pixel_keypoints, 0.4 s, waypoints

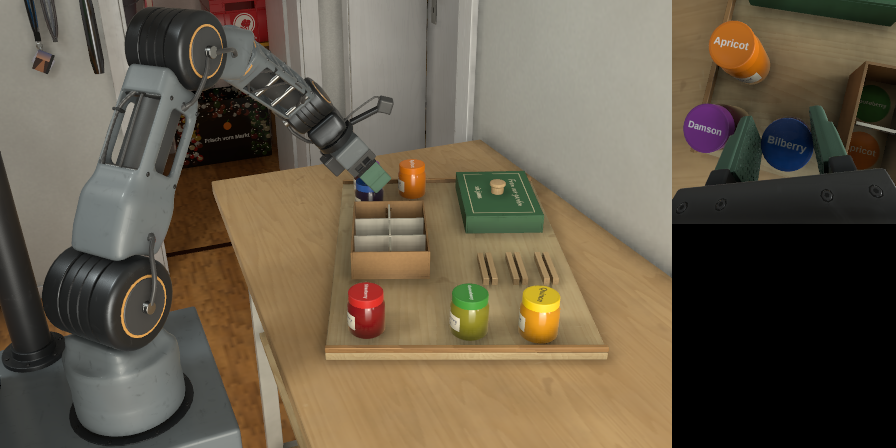R 67 -88 1311, 62 57 53, 33 42 -84, 47. Camera 613, -4 -89 -46

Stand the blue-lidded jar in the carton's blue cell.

R494327466532382467545400472
